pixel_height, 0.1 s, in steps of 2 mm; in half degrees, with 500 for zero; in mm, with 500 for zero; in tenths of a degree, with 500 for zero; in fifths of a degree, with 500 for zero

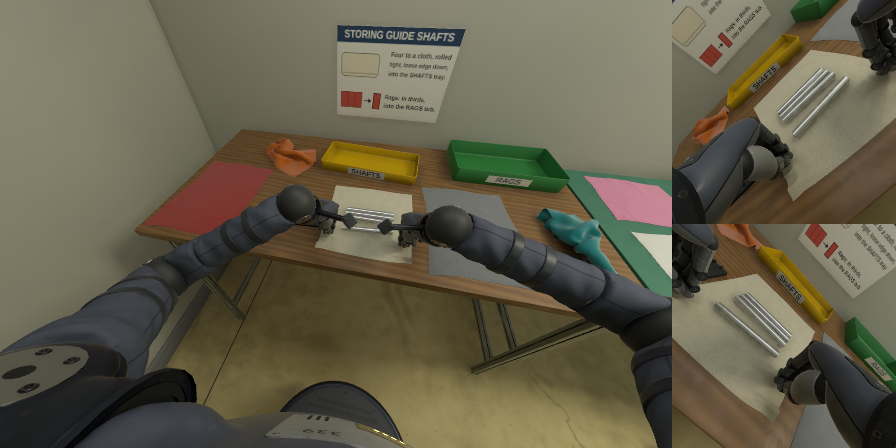R 183 484 363, 0 100 2, 3 -2 100, 0, tips 14 48 123, 22 52 126, 3 49 125, -12 51 122, -28 53 109. L -21 483 408, 1 100 2, -37 2 -93, 0, tips 14 -49 122, 20 -54 126, 4 -47 123, -13 -51 121, -27 -52 109. Base. Head 12 48. Camera 1365, 0 74 67, 100 0 0

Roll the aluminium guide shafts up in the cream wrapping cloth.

R403243440t503510496i499491497m501498499r500501500l501500500 L328231441t503489495i500513495m501500500r500499500l500498501 B500500500
